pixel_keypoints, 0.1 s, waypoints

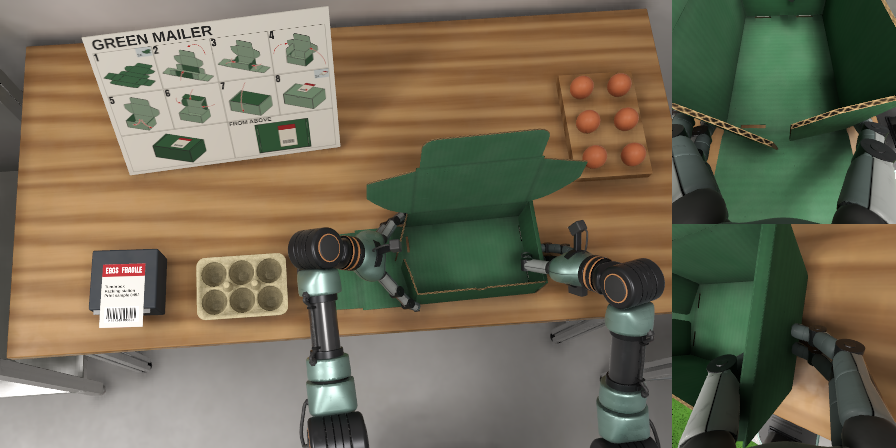R 362 59 1315, -42 -14 89, 90 -16 40, 7, tips 0 -9 142, 12 15 145, -12 15 145. L 142 70 1330, 75 12 65, 5 97 -24, 126, tips 0 85 139, 12 -92 136, -12 -82 141. Base. Camera 1322, 0 -29 -96

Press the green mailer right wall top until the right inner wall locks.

R735568508685550509694547507t500511494i500482493m500482493 L529546500579612501572498500t500487506i500503502m500511505 B500500500
